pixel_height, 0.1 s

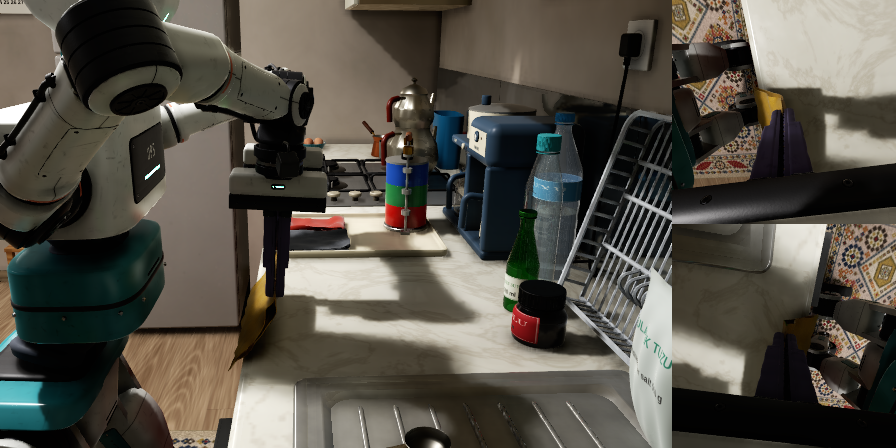R -85 339 813, -6 100 0, -100 -6 -5, 2. L -97 339 1014, -6 100 0, 100 6 5, 2. Base. Camera 446, 0 29 96, 100 0 0

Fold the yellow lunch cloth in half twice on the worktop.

R284289100499500501499 L286244100500500501499 B500500500
